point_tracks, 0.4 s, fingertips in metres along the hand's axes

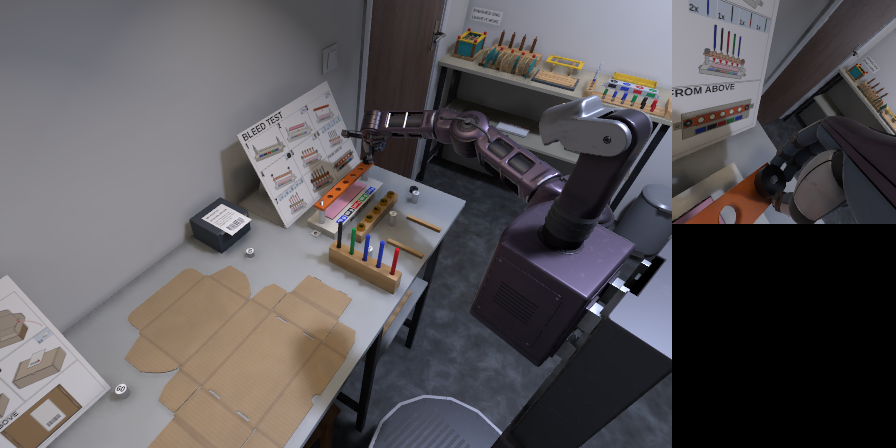R 104 -208 1294, -3 73 68, 21 -66 72, 13, tips 5 27 102, 21 55 105, 5 52 104, -8 35 47, -18 35 43. Base. Camera 843, 3 -73 -69
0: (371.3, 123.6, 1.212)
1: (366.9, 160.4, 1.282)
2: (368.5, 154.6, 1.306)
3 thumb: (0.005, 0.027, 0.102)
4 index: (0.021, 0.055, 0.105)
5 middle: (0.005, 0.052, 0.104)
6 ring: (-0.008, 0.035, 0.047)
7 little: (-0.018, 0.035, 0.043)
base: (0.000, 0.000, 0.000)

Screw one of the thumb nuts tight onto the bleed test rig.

0: (370.6, 123.5, 1.211)
1: (366.5, 159.2, 1.285)
2: (367.6, 155.7, 1.300)
3 thumb: (0.023, 0.054, 0.090)
4 index: (0.017, 0.038, 0.099)
5 middle: (0.005, 0.046, 0.101)
6 ring: (-0.009, 0.036, 0.046)
7 little: (-0.018, 0.034, 0.044)
